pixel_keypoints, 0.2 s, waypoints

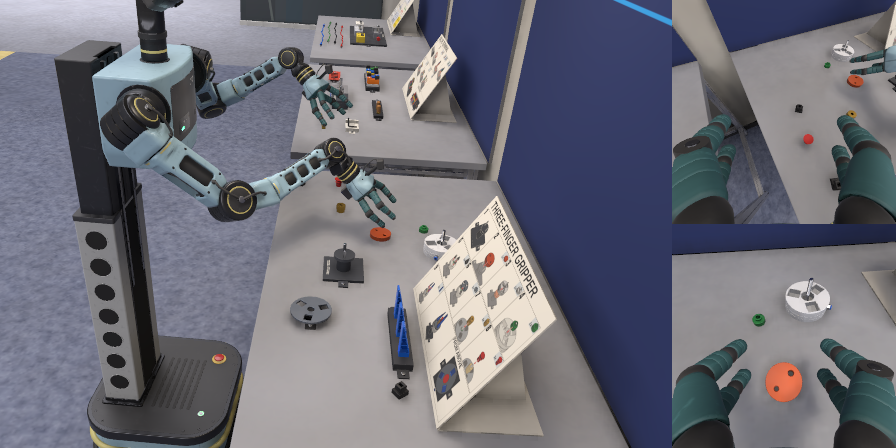R 135 -35 1587, 69 66 29, -11 49 -87, 76, tips 19 -46 131, 19 46 131, -19 46 131, -19 -46 131. L 2 -346 1851, 64 77 4, -46 42 -78, 110, tips 19 63 131, 19 -63 131, -19 -63 131, -19 63 131. Base. Camera 837, 6 -86 -50

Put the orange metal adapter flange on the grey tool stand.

R519437503550471502548496503t500500500i500500500m500500500r500500500 L475289500491341502508326498t500500500i500500501m500500501r500500501 B500500500
